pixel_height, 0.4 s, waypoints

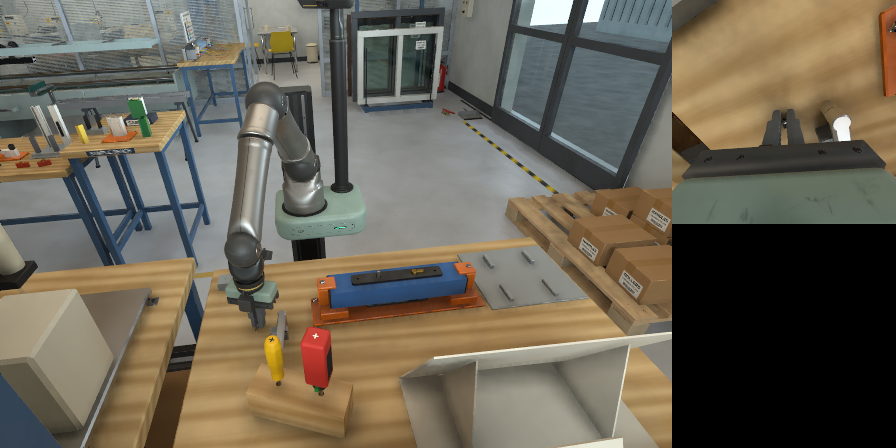R -217 704 653, 0 100 0, 98 0 -22, 8. Base. Camera 716, -2 54 84, 100 4 0

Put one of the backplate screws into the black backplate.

R259309052504490500498
